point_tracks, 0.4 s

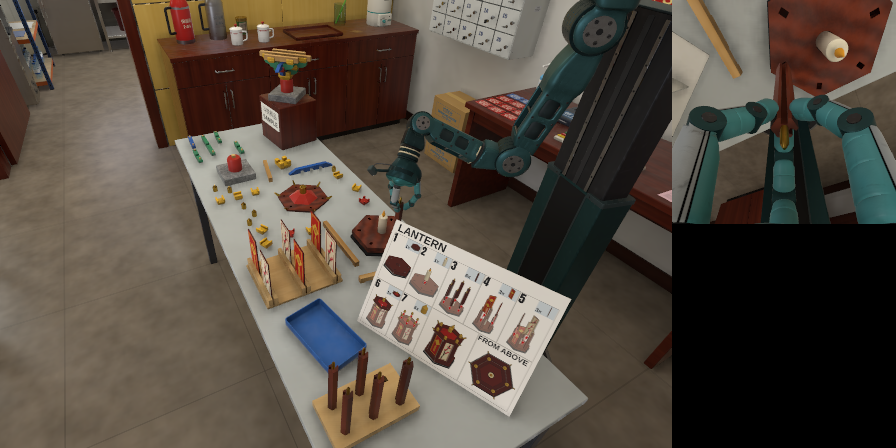R 191 -56 1207, -1 77 63, 52 -53 66, 13, tips 0 -14 151, 13 7 152, -14 8 151. Base. Camera 896, 2 -78 -62
0: (403.5, 170.1, 1.131)
1: (396.2, 207.3, 1.196)
2: (400.9, 201.7, 1.218)
3: (0.000, -0.014, 0.151)
4: (0.013, 0.007, 0.152)
5: (-0.014, 0.008, 0.151)
base: (0.000, 0.000, 0.000)

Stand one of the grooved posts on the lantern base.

0: (403.1, 173.3, 1.137)
1: (396.0, 209.9, 1.203)
2: (400.4, 204.6, 1.224)
3: (0.000, 0.007, 0.138)
4: (-0.016, -0.009, 0.130)
5: (0.013, -0.010, 0.130)
